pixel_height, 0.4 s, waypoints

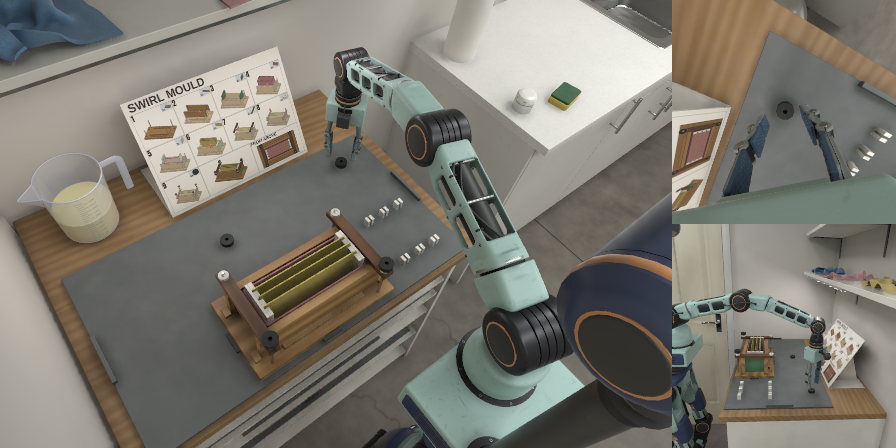R 91 982 938, 0 100 0, 98 0 -21, 56. Base. Camera 1052, 6 82 57, 100 -8 0

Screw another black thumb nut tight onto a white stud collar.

R341158035500496501500
